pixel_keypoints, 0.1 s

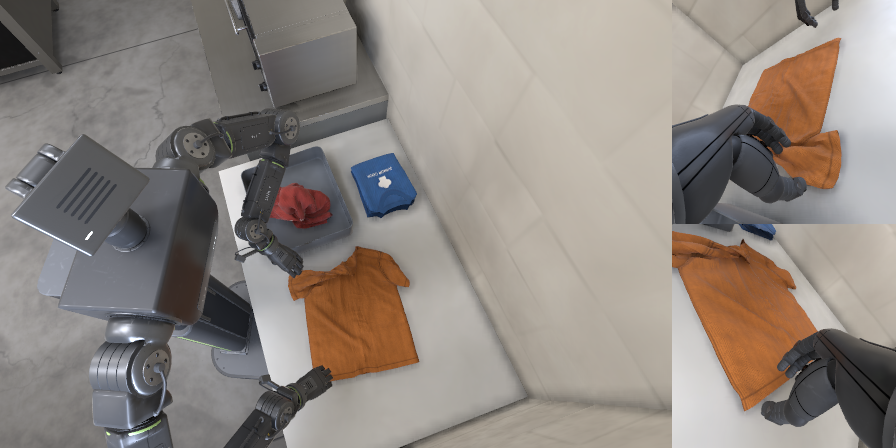R -61 434 1040, 6 39 92, 80 -57 19, 37, tips 12 14 104, 17 64 105, 3 64 105, -10 64 102, -23 66 92. L -150 141 1150, 6 39 92, -83 -49 26, 37, tips 12 -14 104, 17 -64 105, 4 -64 105, -10 -64 102, -23 -66 92. Base. Camera 1208, -5 -40 -92

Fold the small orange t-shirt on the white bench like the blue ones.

R473729501468742500487719502t500500500i500500500m500499500r500500500l500501500 L442551503441559504458577502t500500500i500500500m500500500r500501500l500500500 B500500500
